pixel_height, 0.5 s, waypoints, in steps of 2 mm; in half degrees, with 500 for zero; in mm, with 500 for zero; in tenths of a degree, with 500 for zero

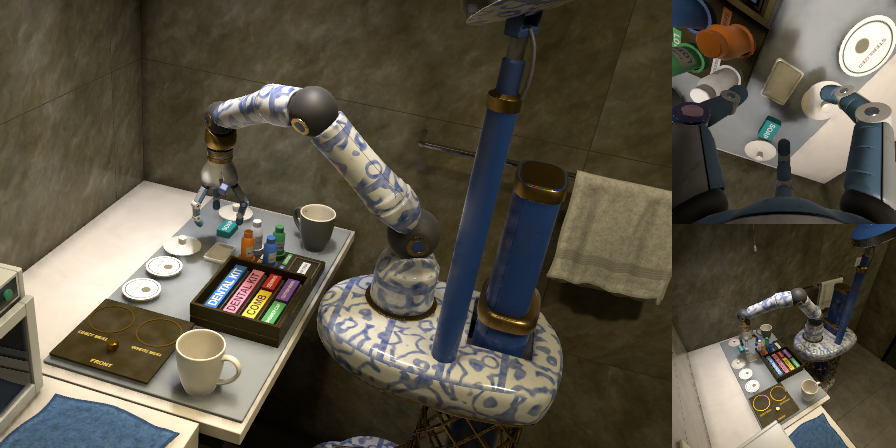R -190 850 1523, 1 100 -1, -96 2 28, 91, tips 0 -53 147, 46 27 147, -46 27 147. Base. Camera 1798, 6 48 87, 99 -11 0

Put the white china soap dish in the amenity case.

R215240435500500501502t500499500i501501500m499501500 B500500500
